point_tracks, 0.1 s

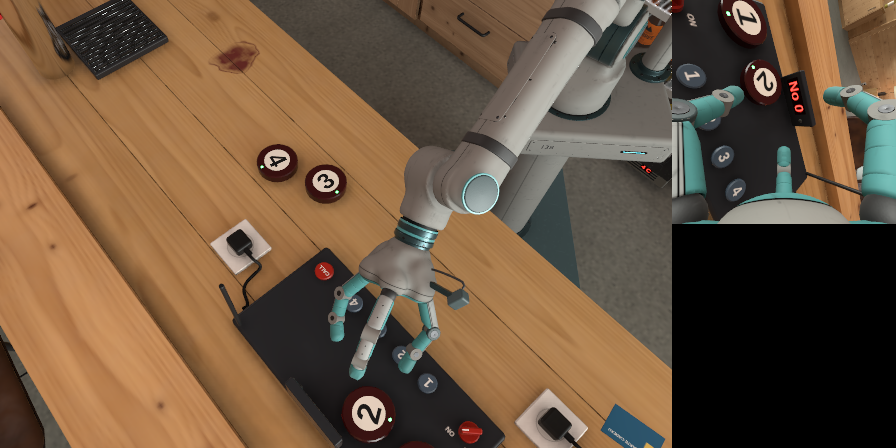R 48 194 817, -35 92 16, -91 -29 -31, 111, tips 0 -66 179, 56 33 179, -56 32 179. Camera 926, 0 -48 -88
0: (395.9, 279.2, 0.797)
1: (404.7, 360.7, 0.837)
2: (327.1, 342.1, 0.796)
3: (0.000, -0.066, 0.179)
4: (0.056, 0.033, 0.179)
5: (-0.056, 0.032, 0.179)

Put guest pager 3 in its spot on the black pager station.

0: (391.7, 249.5, 0.821)
1: (398.7, 330.4, 0.862)
2: (321.6, 307.2, 0.823)
3: (0.000, -0.067, 0.179)
4: (0.058, 0.034, 0.179)
5: (-0.058, 0.033, 0.179)
